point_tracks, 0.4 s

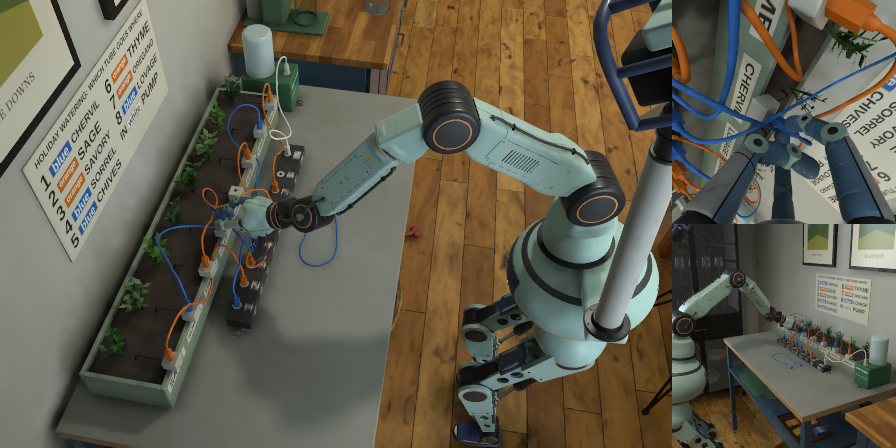R -258 -9 1444, -83 6 55, -44 -67 -59, 17, tips 0 27 104, 11 3 145, -11 4 144. Base. Camera 2072, 1 -64 -77
0: (262.8, 215.8, 1.378)
1: (227.1, 224.6, 1.455)
2: (218.2, 213.6, 1.433)
3: (0.000, 0.027, 0.104)
4: (0.011, 0.003, 0.145)
5: (-0.011, 0.004, 0.144)
base: (0.000, 0.000, 0.000)

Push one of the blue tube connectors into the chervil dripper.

0: (262.6, 216.3, 1.378)
1: (225.2, 223.0, 1.451)
2: (219.9, 216.4, 1.438)
4: (-0.001, 0.001, 0.138)
5: (0.001, 0.001, 0.138)
